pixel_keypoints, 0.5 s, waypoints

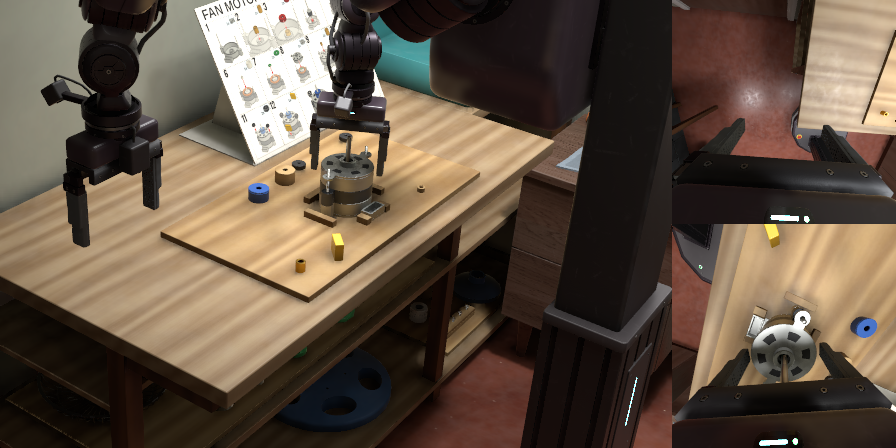R 19 -101 1892, -6 86 50, -99 -11 6, 100. L -270 -9 1383, -5 86 50, 57 -38 72, 110. Base. Camera 953, 6 -86 -50

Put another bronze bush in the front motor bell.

R507312470537422465468400478 L277356500 B500500500
